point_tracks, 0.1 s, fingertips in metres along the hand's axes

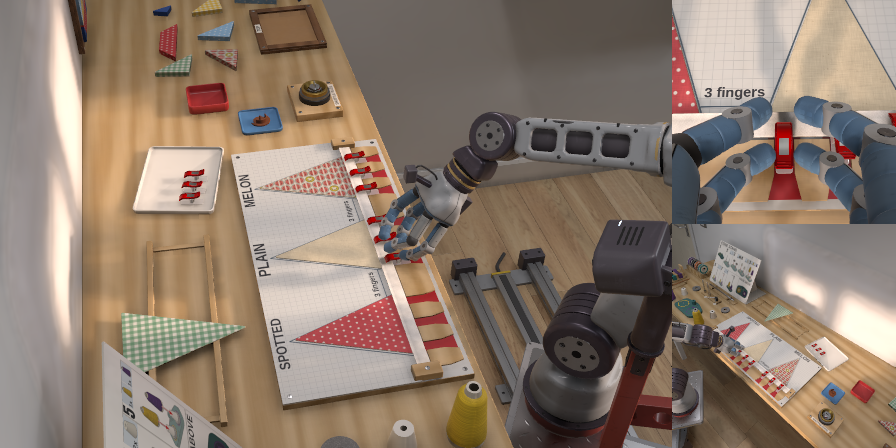R 102 32 1508, -61 67 42, -21 -65 73, 14, tips 18 -15 147, 18 15 147, -18 15 147, -18 -14 147. Base. Camera 1074, 1 -75 -66
0: (442.9, 193.0, 1.458)
1: (398.3, 248.5, 1.496)
2: (393.0, 235.1, 1.520)
3 thumb: (0.018, -0.015, 0.147)
4 index: (0.018, 0.015, 0.147)
5 middle: (-0.018, 0.015, 0.147)
6 ring: (-0.018, -0.014, 0.147)
base: (0.000, 0.000, 0.000)

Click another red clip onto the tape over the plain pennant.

0: (452.0, 193.0, 1.461)
1: (407.1, 247.8, 1.500)
2: (402.1, 235.4, 1.523)
3 thumb: (0.018, -0.014, 0.147)
4 index: (0.018, 0.014, 0.147)
